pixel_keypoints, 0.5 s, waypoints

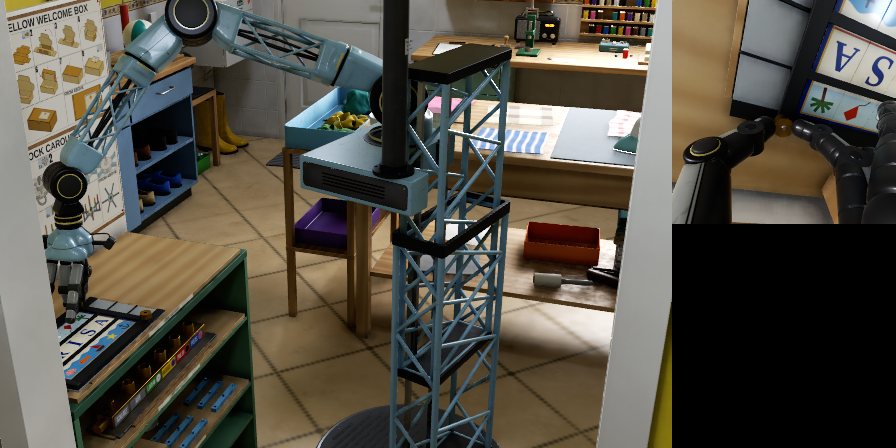R -598 172 1961, 0 95 30, -9 30 -95, 17, tips 0 -22 175, 30 108 170, 0 18 176, -30 107 170. Base. Camera 978, -1 -92 -40

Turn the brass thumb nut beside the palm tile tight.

R238538499245608496237612505t500522491i500492504m500469485r500491504 B500500500
